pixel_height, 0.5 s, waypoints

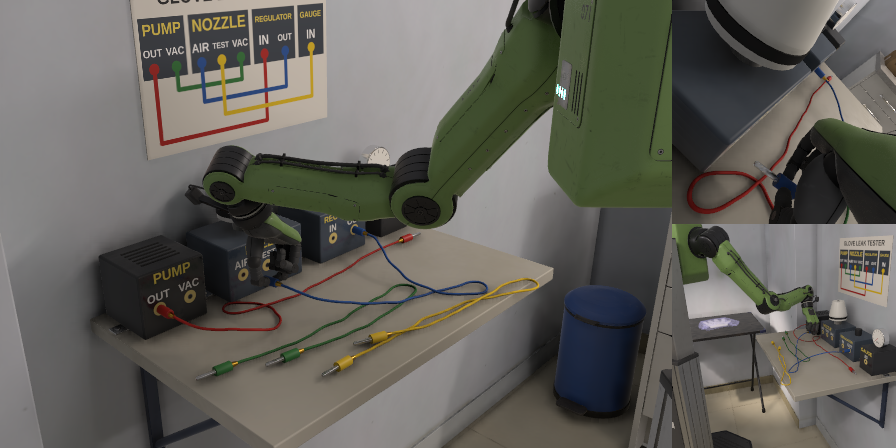R -108 525 1030, 0 98 -22, 59 18 79, 2, tips 18 34 106, 18 58 108, 7 44 63, -10 43 56. Base. Camera 570, 0 37 93, 100 1 0

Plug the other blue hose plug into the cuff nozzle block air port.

R262288035500518499498t501510495i502489494m500500500r500500500 B500500500
